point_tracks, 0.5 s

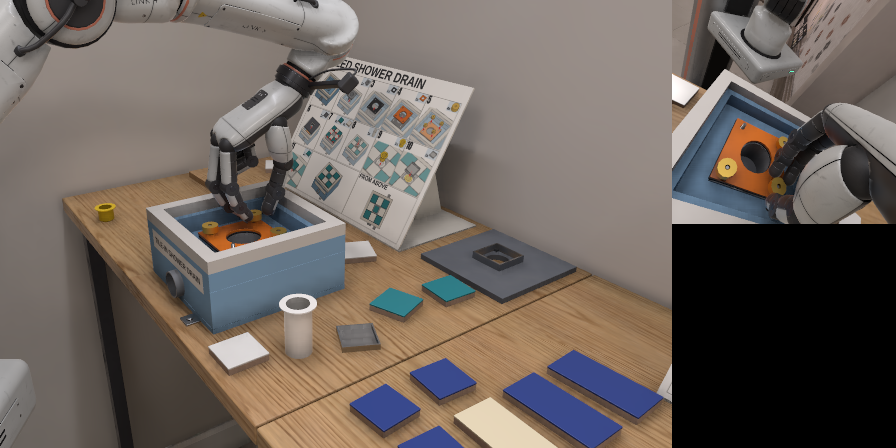R -130 -28 1009, -1 91 41, -91 16 -38, 19, tips 20 44 176, 34 83 177, 9 85 178, -15 61 80, -31 59 72. Base. Camera 492, 1 -91 -41
0: (249.6, 131.7, 0.960)
1: (264.8, 203.6, 1.016)
2: (241.1, 207.3, 1.001)
3: (0.020, 0.044, 0.176)
4: (0.034, 0.083, 0.177)
5: (0.009, 0.085, 0.178)
6: (-0.015, 0.061, 0.080)
7: (-0.031, 0.059, 0.072)
base: (0.000, 0.000, 0.000)

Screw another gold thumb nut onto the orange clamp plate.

0: (249.2, 130.8, 0.960)
1: (266.1, 202.4, 1.018)
2: (238.6, 206.6, 1.001)
3: (0.020, 0.042, 0.176)
4: (0.034, 0.089, 0.177)
5: (0.009, 0.090, 0.177)
6: (-0.014, 0.060, 0.085)
7: (-0.031, 0.056, 0.079)
